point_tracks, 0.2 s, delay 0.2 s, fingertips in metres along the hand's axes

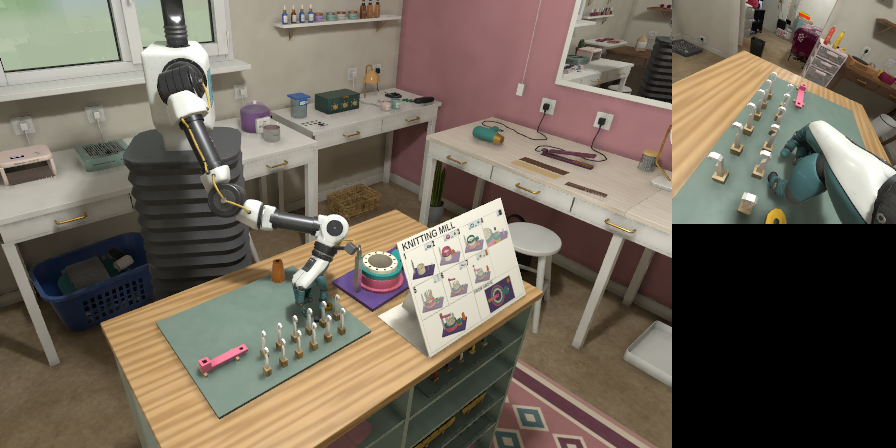R -60 227 1236, 12 95 30, -83 26 -49, 19, tips 15 23 124, 15 70 125, 6 43 74, -10 40 66, -21 39 60. Base. Camera 1672, 2 -86 -51
0: (306.2, 266.8, 1.200)
1: (318.6, 305.8, 1.245)
2: (306.1, 310.9, 1.226)
3 thumb: (0.015, 0.023, 0.124)
4 index: (0.015, 0.070, 0.125)
5 middle: (0.006, 0.043, 0.074)
6 ring: (-0.010, 0.040, 0.066)
7 little: (-0.021, 0.039, 0.060)
base: (0.000, 0.000, 0.000)

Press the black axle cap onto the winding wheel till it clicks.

0: (306.8, 267.9, 1.202)
1: (319.1, 306.7, 1.248)
2: (306.7, 311.8, 1.229)
4 index: (0.015, 0.071, 0.125)
5 middle: (0.006, 0.043, 0.075)
6 ring: (-0.010, 0.041, 0.066)
7 little: (-0.021, 0.040, 0.060)
